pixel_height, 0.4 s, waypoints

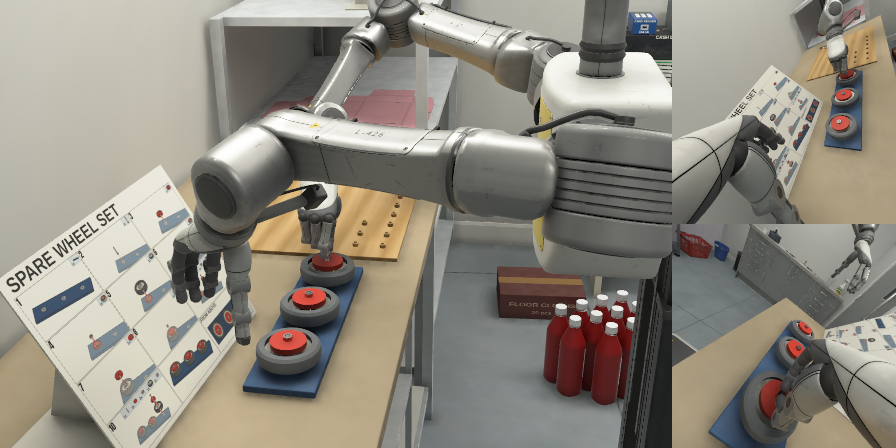R -39 638 1302, 0 100 0, -17 0 -99, 0, tips 18 39 123, 19 62 124, 7 48 68, -12 46 61. L -149 477 831, 0 100 0, 55 0 -83, 104, tips 9 10 133, 25 -112 135, 6 -113 135, -11 -113 131. Base. Camera 708, -1 41 91, 100 4 0

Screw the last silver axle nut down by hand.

R325253068500483500501t500499499i500501500m500500500r500500500 L223309231 B500500500
